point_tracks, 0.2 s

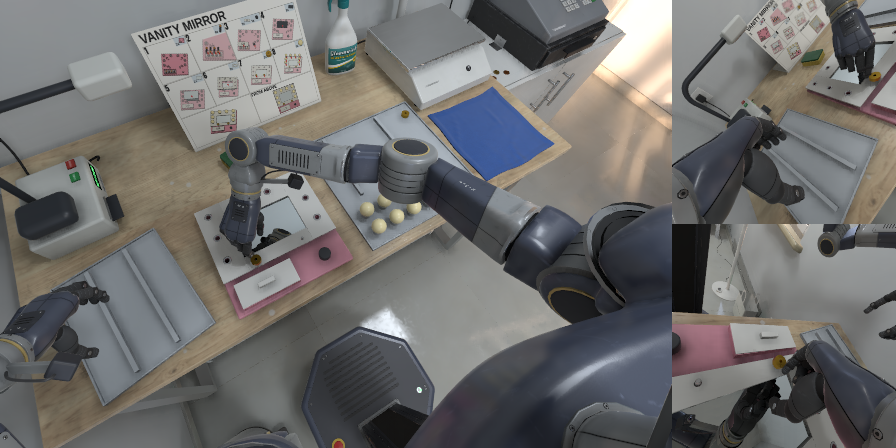R -190 43 730, -3 44 90, -26 86 -43, 25, tips 15 20 124, 14 75 126, 7 44 74, -10 41 66, -22 39 59. L -415 173 533, -3 43 90, 17 89 -42, 74, tips 15 -2 125, 21 -91 126, 4 -91 125, -13 -92 122, -28 -94 108. Base. Camera 1611, 3 -44 -90
0: (242.6, 218.1, 0.622)
1: (258.1, 233.0, 0.740)
2: (250.9, 249.7, 0.720)
3: (0.015, 0.020, 0.124)
4: (0.014, 0.075, 0.126)
5: (0.007, 0.044, 0.074)
6: (-0.010, 0.041, 0.066)
7: (-0.022, 0.039, 0.059)
10: (35.6, 310.6, 0.425)
11: (89.6, 352.4, 0.513)
12: (98.2, 296.1, 0.553)
13: (0.015, -0.002, 0.125)
14: (0.021, -0.091, 0.126)
15: (0.004, -0.091, 0.125)
16: (-0.013, -0.092, 0.122)
17: (-0.028, -0.094, 0.108)
base: (0.000, 0.000, 0.000)

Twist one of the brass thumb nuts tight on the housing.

0: (252.0, 215.2, 0.627)
1: (265.8, 230.7, 0.744)
2: (259.4, 246.3, 0.726)
3: (0.014, 0.019, 0.124)
4: (0.016, 0.069, 0.125)
6: (-0.010, 0.041, 0.065)
7: (-0.022, 0.039, 0.060)
10: (36.5, 310.4, 0.425)
11: (90.2, 352.4, 0.513)
12: (98.7, 295.8, 0.553)
13: (0.015, -0.003, 0.125)
